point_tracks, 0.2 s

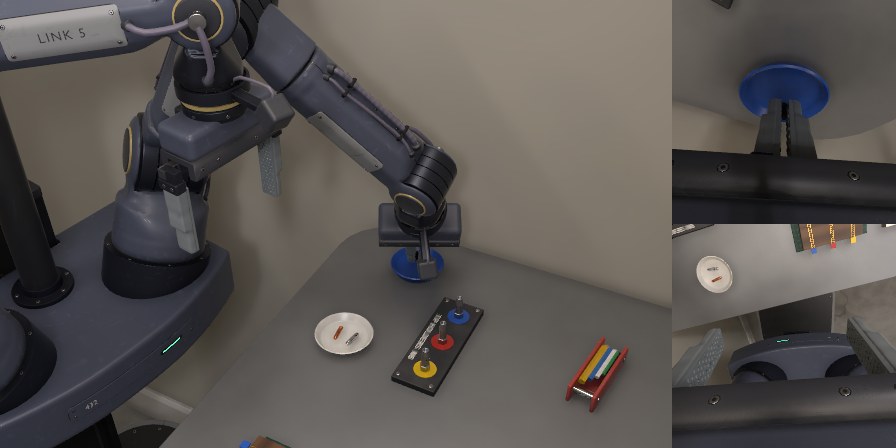R -108 -14 827, 4 80 60, -63 48 -61, 110. L 120 44 1191, 6 44 90, -100 0 7, 5. Camera 782, -4 -80 -60
0: (215.0, 105.8, 0.755)
1: (273.1, 180.7, 0.866)
2: (183.1, 240.7, 0.787)
10: (418.8, 216.4, 1.083)
11: (407.6, 252.3, 1.192)
12: (424.3, 252.4, 1.190)

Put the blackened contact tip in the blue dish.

0: (214.7, 105.7, 0.755)
1: (272.9, 180.6, 0.866)
2: (183.0, 240.5, 0.787)
10: (418.0, 219.2, 1.087)
11: (408.8, 255.2, 1.195)
12: (422.3, 255.2, 1.193)
